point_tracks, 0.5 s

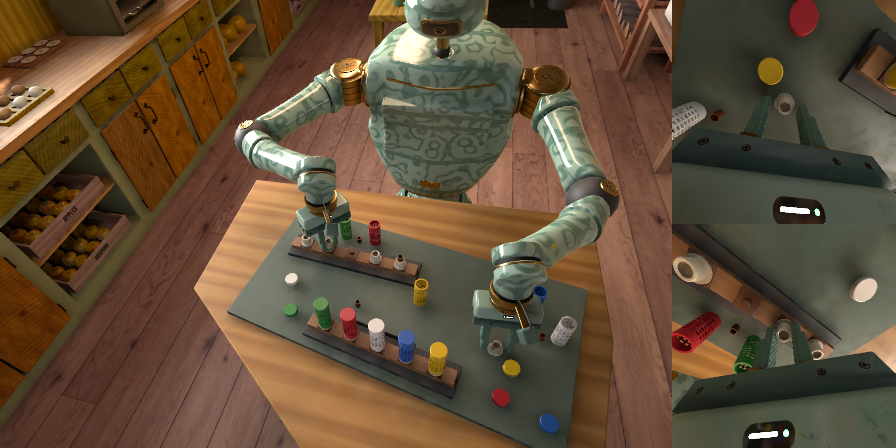R -18 43 980, 10 68 73, -87 41 -26, 20. L 312 231 797, 7 79 61, -98 -7 21, 37. Base. Camera 808, -11 -67 -74
0: (321.4, 205.6, 0.892)
1: (334.9, 237.7, 0.985)
2: (320.1, 244.8, 0.974)
10: (507.3, 300.3, 0.724)
11: (480.5, 340.2, 0.803)
12: (511.7, 344.0, 0.791)
base: (0.000, 0.000, 0.000)

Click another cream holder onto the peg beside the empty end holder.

0: (321.3, 208.6, 0.897)
1: (334.2, 240.0, 0.990)
2: (321.4, 246.3, 0.981)
10: (506.6, 301.8, 0.723)
11: (479.9, 341.5, 0.802)
12: (511.1, 345.3, 0.791)
